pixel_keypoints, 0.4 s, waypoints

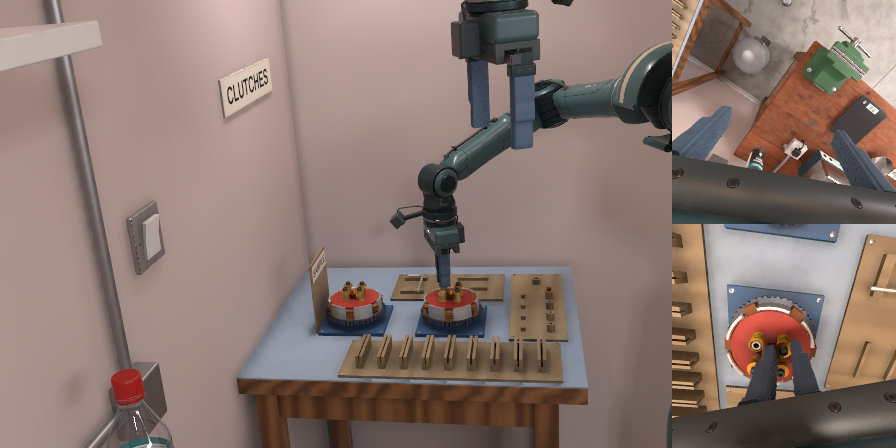R 219 112 1639, 10 94 32, -12 -31 94, 16. L 175 -105 861, 9 95 31, 18 29 -94, 110. Base. Camera 724, -9 -95 -31

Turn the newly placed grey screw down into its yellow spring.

R602497501604583506607577495 L658181500
